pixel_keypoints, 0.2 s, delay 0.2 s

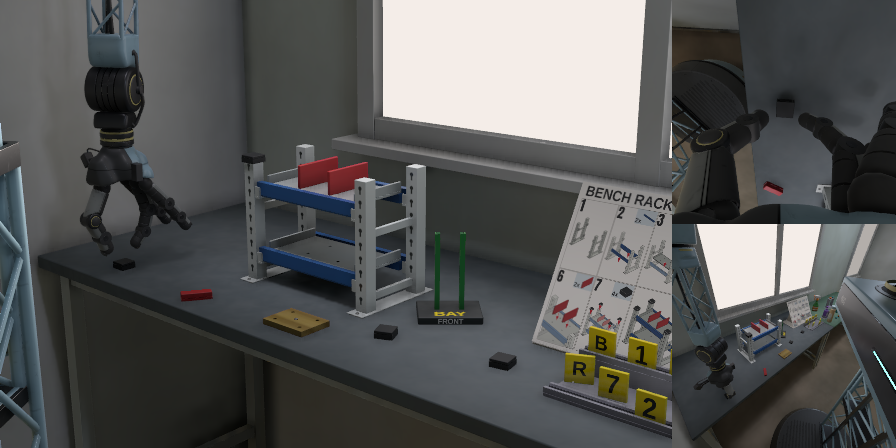R -394 28 1936, -1 97 26, 69 -18 70, 40, tips 0 -33 176, 30 125 157, 0 30 178, -30 125 157. Camera 604, -1 -96 -27

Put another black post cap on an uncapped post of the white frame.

R283439502273538501302528503t500500500i500500500m500500500r500499500
